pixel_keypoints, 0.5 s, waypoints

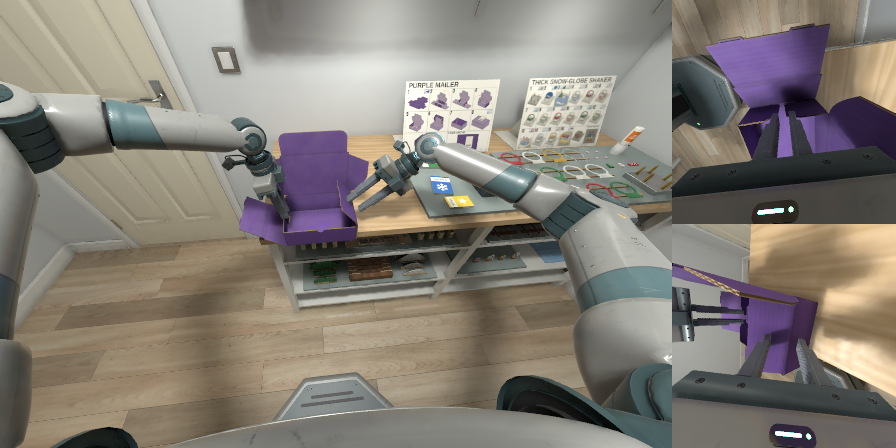R 65 -67 714, -72 51 48, 69 43 58, 48. L -164 -39 715, 16 63 76, -10 -75 65, 18. Base. Head -6 49. Camera 1389, 0 -66 -75

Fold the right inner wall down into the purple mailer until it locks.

R514440499502482567519482519 L435441512448476514448492505 B500500500 E501500
